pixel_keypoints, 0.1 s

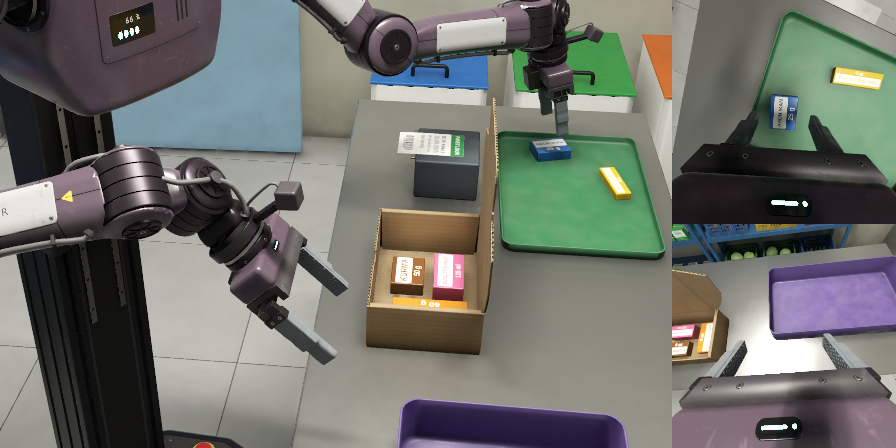R -7 104 1126, 70 63 33, -11 55 -82, 110. L 398 -193 1835, 20 80 57, 17 55 -82, 73. Base. Camera 944, 0 -83 -56

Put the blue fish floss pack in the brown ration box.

R415538500498584500485695500 L710254499724359500707324500 B500500500
